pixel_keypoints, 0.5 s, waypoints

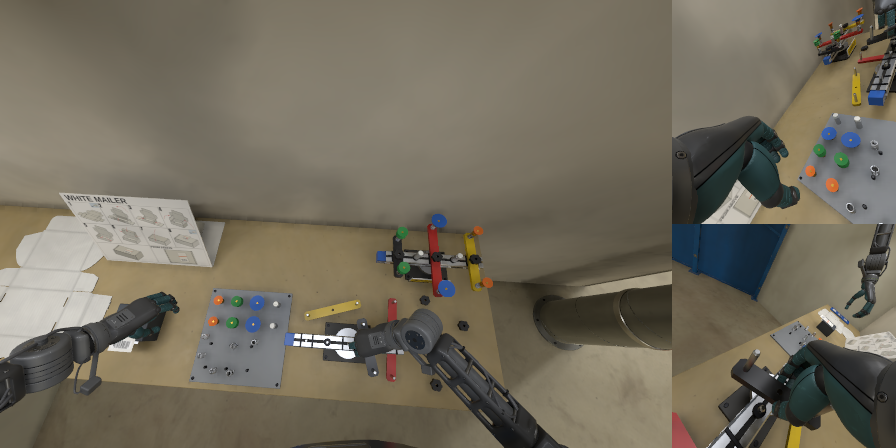R 90 346 704, 0 40 92, -98 20 -8, 24, tips 15 29 124, 23 68 125, 6 67 125, -10 43 56. L -455 252 650, -1 40 92, -56 75 -33, 45, tips 15 -17 124, 21 -77 126, 4 -77 125, -12 -77 122. Base. Camera 1796, 0 -40 -92

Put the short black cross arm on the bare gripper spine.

R484677505491673502481674507t504538482i498479493m500479491r500500500 L295637500318659498339622502t500500500i500500500m500500500r500500500 B500500500
